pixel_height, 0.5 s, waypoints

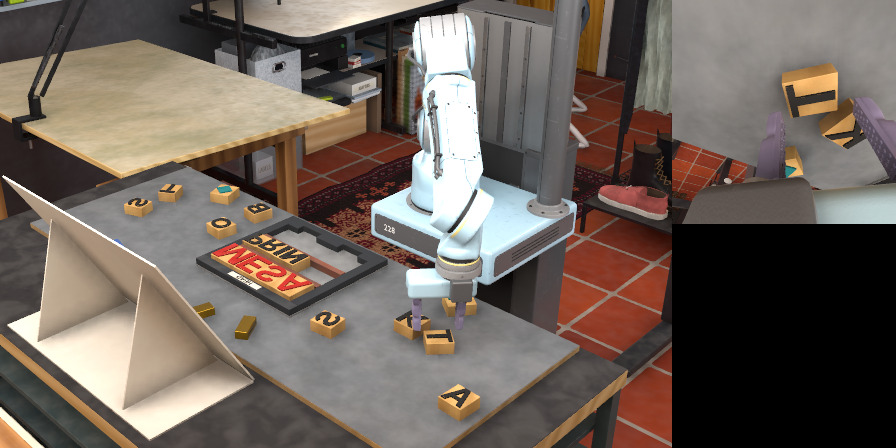R 178 796 1229, 0 100 0, -100 0 -4, 55. Base. Camera 855, -1 45 89, 100 1 0

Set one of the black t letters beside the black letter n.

R453331040500501500460 B500500500
